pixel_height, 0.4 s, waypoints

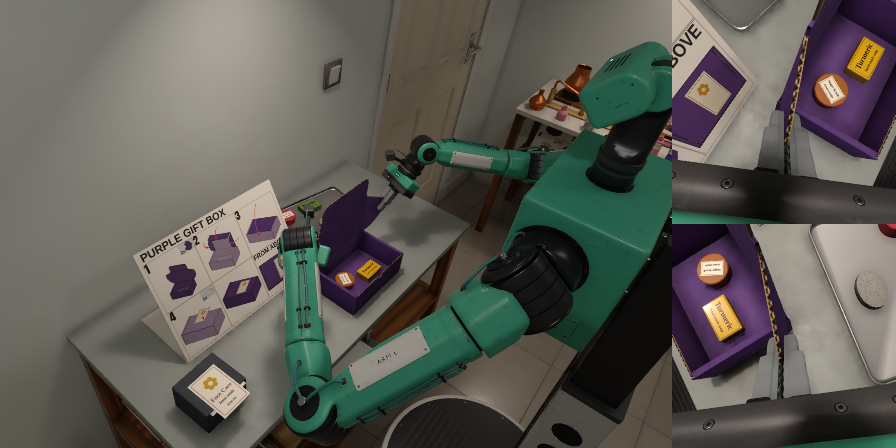R 214 922 1169, -52 81 -27, -48 -1 88, 2. L 18 924 927, 16 80 57, 96 2 -29, 2. Base. Camera 1082, 6 65 76, 100 -9 0

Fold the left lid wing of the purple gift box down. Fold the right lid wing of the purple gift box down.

R382209159500535501498 L318260158502466500498 B500500500
